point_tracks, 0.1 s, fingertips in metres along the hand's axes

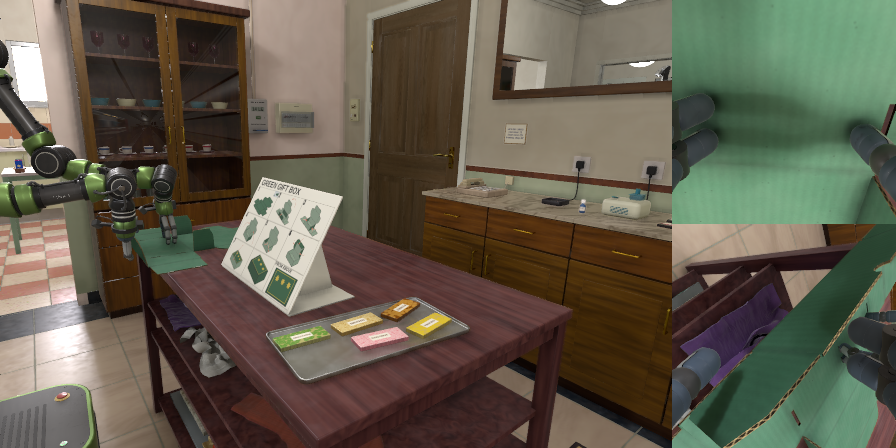R -628 57 1269, -28 46 84, -16 -89 44, 75, tips 0 -47 146, 12 45 147, -12 45 147. L -620 48 1525, 3 97 26, -57 -20 80, 79, tips 0 48 146, 12 -48 146, -12 -47 147. Base. Camera 431, 1 -97 -24
0: (124.4, 223.6, 1.168)
1: (129.4, 255.9, 1.249)
2: (131.0, 228.0, 1.290)
3 thumb: (0.000, -0.047, 0.146)
4 index: (0.012, 0.045, 0.147)
5 middle: (-0.012, 0.045, 0.147)
10: (162.5, 204.2, 1.494)
11: (163.7, 233.1, 1.565)
12: (170.2, 239.1, 1.486)
13 thumb: (0.000, 0.048, 0.146)
14 index: (0.012, -0.048, 0.146)
15 middle: (-0.012, -0.047, 0.147)
base: (0.000, 0.000, 0.000)

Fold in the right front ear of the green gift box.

0: (126.8, 225.4, 1.171)
1: (131.2, 257.7, 1.251)
2: (132.3, 229.8, 1.292)
10: (162.1, 207.2, 1.497)
11: (163.0, 235.9, 1.567)
12: (169.5, 242.1, 1.488)
14 index: (0.012, -0.047, 0.146)
